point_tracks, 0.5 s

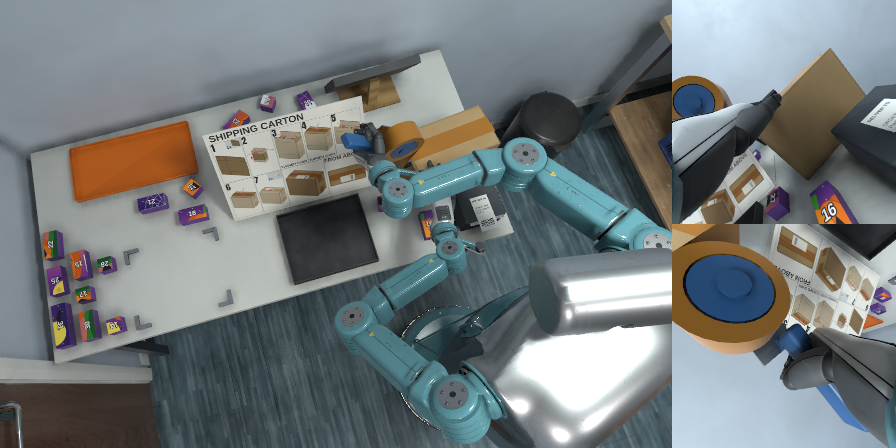R 72 -245 1181, -5 -100 2, -59 4 80, 0, tips 15 63 103, 22 40 73, 6 34 69. L 270 -60 1382, -4 -17 98, 11 98 17, 30, tips 55 -104 74, 27 -144 97, 4 -153 101. Base. Camera 2226, -1 -30 -96
0: (368.5, 169.1, 1.178)
1: (368.9, 116.7, 1.173)
2: (363.4, 118.5, 1.189)
3: (0.015, 0.063, 0.103)
4: (0.022, 0.040, 0.073)
5: (0.006, 0.034, 0.069)
10: (445.6, 206.8, 1.264)
11: (435.0, 209.8, 1.387)
12: (433.6, 191.7, 1.378)
13: (0.055, -0.104, 0.074)
14: (0.027, -0.144, 0.097)
15: (0.004, -0.153, 0.101)
base: (0.000, 0.000, 0.000)

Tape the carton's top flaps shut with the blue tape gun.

0: (369.1, 173.3, 1.213)
1: (368.6, 122.3, 1.206)
2: (363.5, 124.0, 1.222)
3: (0.020, 0.085, 0.081)
4: (0.019, 0.035, 0.072)
5: (0.005, 0.034, 0.067)
10: (444.2, 205.9, 1.274)
11: (433.8, 208.8, 1.395)
12: (432.6, 196.1, 1.391)
13: (0.055, -0.104, 0.075)
14: (0.025, -0.140, 0.101)
15: (0.006, -0.137, 0.116)
